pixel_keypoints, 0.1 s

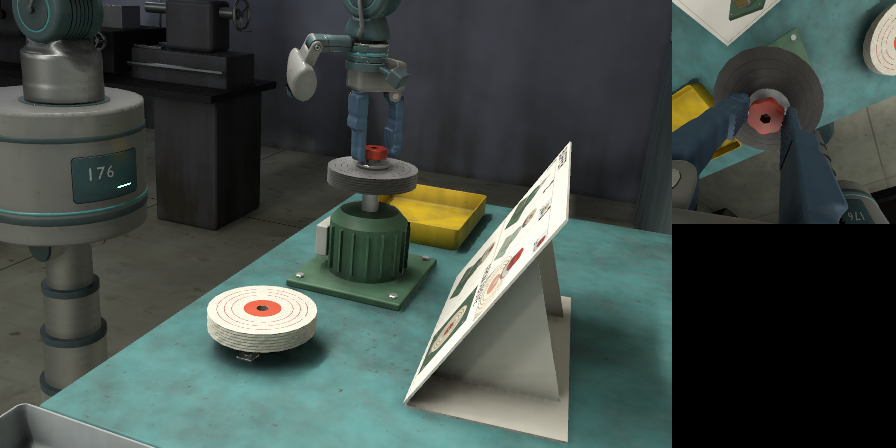R 42 -117 1152, -5 94 33, -93 8 -37, 43. Camera 489, 5 -94 -33

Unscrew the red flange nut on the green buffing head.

R530282498539391500513395493
